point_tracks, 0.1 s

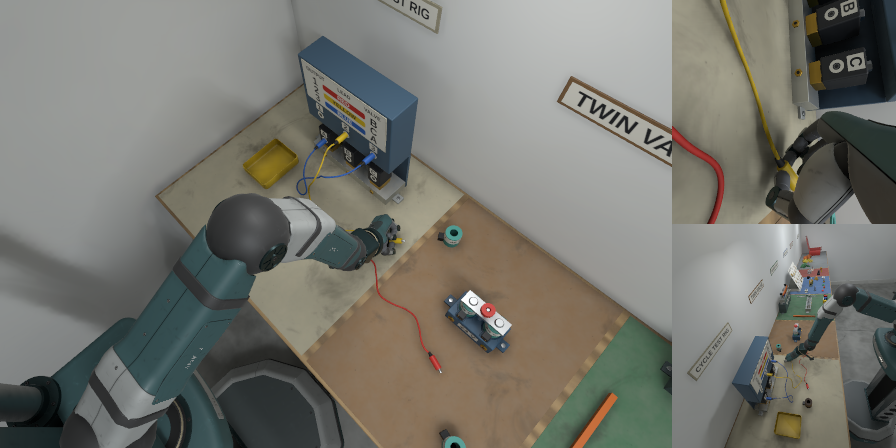R 152 48 1023, 59 43 68, 16 -89 42, 0, tips 18 37 104, 19 59 106, 7 43 67. Camera 1803, -8 -44 -89
0: (369.9, 221.3, 0.941)
1: (395.0, 245.6, 1.019)
2: (395.8, 238.4, 1.027)
3: (0.018, 0.037, 0.104)
4: (0.019, 0.059, 0.106)
5: (0.007, 0.043, 0.067)

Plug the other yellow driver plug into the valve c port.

0: (367.1, 213.4, 0.914)
1: (393.8, 239.3, 0.990)
2: (394.3, 231.9, 0.999)
3: (0.020, 0.053, 0.094)
4: (0.023, 0.040, 0.094)
5: (0.007, 0.043, 0.064)
